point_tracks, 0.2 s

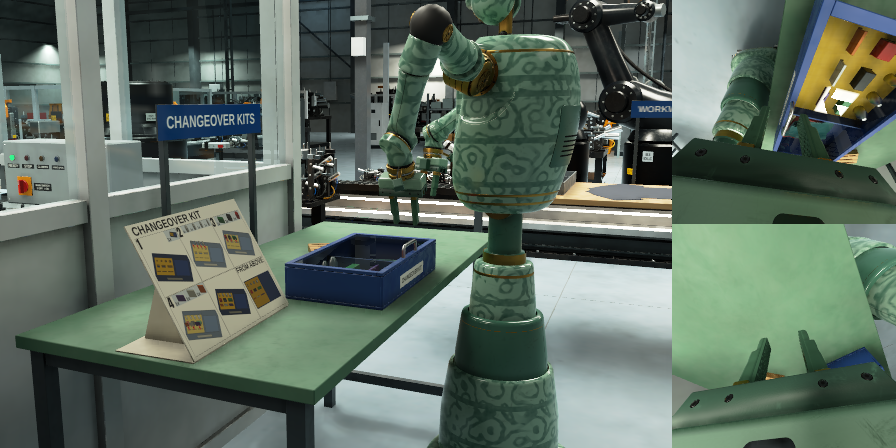R 322 -112 2416, -12 99 6, 66 13 -75, 40. L 178 -12 1751, 13 89 43, -91 -6 41, 40. Base. Camera 504, -1 -98 -17
0: (431.2, 157.0, 2.409)
1: (420.3, 190.3, 2.438)
2: (433.3, 191.9, 2.394)
10: (400.7, 174.7, 1.698)
11: (393.9, 217.5, 1.763)
12: (416.3, 218.9, 1.739)
base: (0.000, 0.000, 0.000)

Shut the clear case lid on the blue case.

0: (431.1, 157.1, 2.409)
1: (420.2, 190.4, 2.439)
2: (433.2, 192.0, 2.394)
10: (400.4, 174.3, 1.689)
11: (393.7, 217.4, 1.753)
12: (416.2, 218.7, 1.729)
